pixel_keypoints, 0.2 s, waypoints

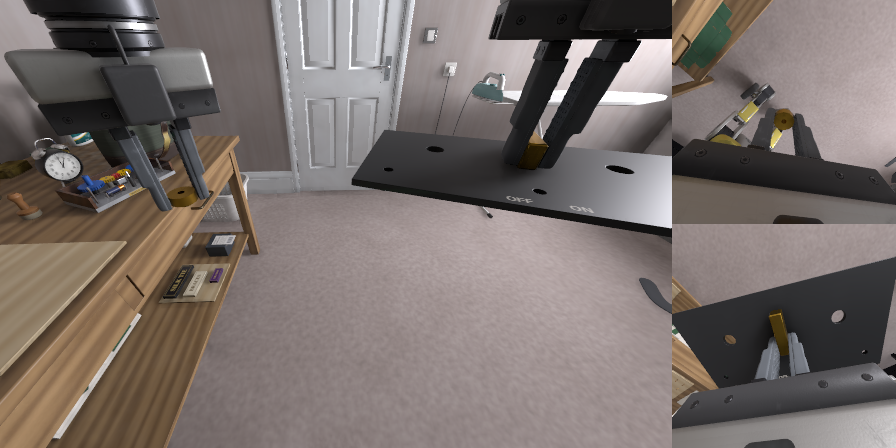R 164 -63 200, 1 79 61, 94 20 -27, 14. L -164 -34 251, 0 79 61, 77 -39 51, 26. Base. Head 0 38. Camera 1178, 0 -79 -61

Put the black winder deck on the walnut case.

R804100499679384490707388508 L282240501355445475334455528 B564500500 E501500
